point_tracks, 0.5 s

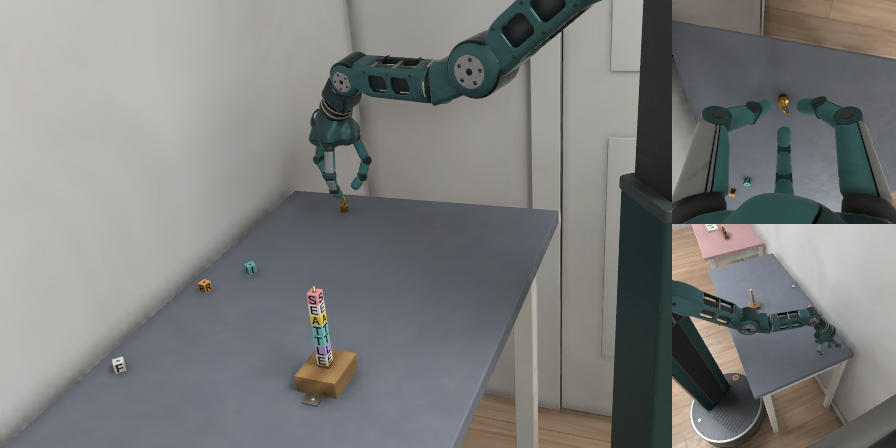R 11 -77 1510, 12 89 43, 68 24 -69, 37, tips 0 -26 152, 23 13 152, -23 13 153. Camera 644, -12 -89 -43
0: (332.9, 126.4, 1.458)
1: (330.9, 181.2, 1.529)
2: (350.5, 187.1, 1.490)
3: (0.000, -0.026, 0.152)
4: (0.023, 0.013, 0.152)
5: (-0.023, 0.013, 0.153)

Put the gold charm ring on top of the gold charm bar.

0: (334.9, 143.8, 1.474)
1: (335.4, 198.0, 1.540)
2: (349.6, 202.5, 1.512)
3: (0.000, -0.019, 0.153)
4: (0.015, 0.008, 0.153)
5: (-0.015, 0.008, 0.153)
